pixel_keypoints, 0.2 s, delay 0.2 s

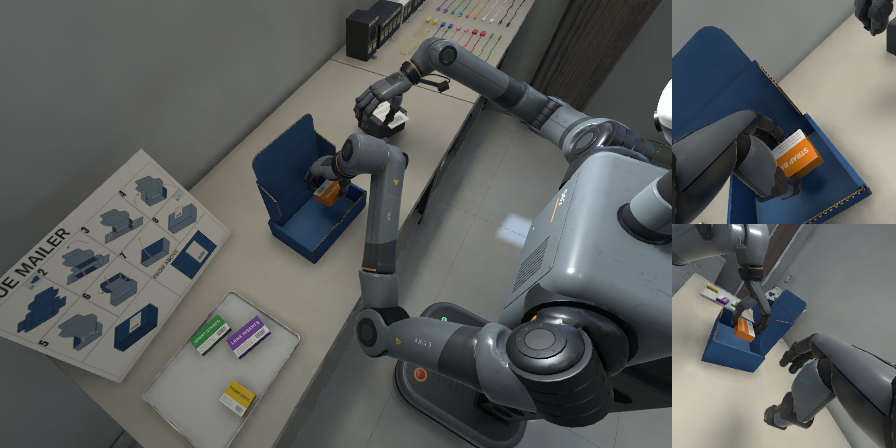R 110 -288 912, -30 65 70, -86 13 -49, 62, tips 17 8 124, 27 86 125, 6 87 125, -16 86 121. L -12 -94 850, 4 55 83, 79 49 -36, 47, tips 17 -15 124, 26 -78 125, 6 -78 125, -15 -78 121. Base. Camera 1565, -4 -55 -84

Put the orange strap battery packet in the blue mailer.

R556285500550347502525345498t500500500i500500500m500499500r500500500 L491419567501470563487457556t500484497i499508499m500506499r500502500 B500500500
